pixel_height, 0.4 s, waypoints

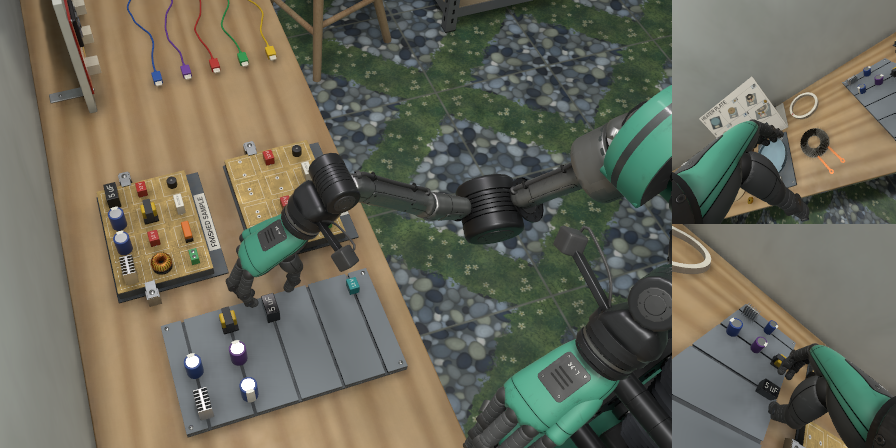R -92 1036 630, 0 100 1, -95 0 -32, 41, tips 15 19 124, 24 75 125, 6 75 125, -10 40 66, -21 40 59. L 201 826 341, 0 100 0, 87 0 49, 96, tips 15 12 123, 21 -106 124, 4 -106 125, -13 -107 122, -28 -104 102. Base. Camera 1104, 0 81 59, 100 -1 0

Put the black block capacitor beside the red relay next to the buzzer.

R268295062500500500501t500500500i500500500m500500500r500500499l500500499 L519420277 B500500500
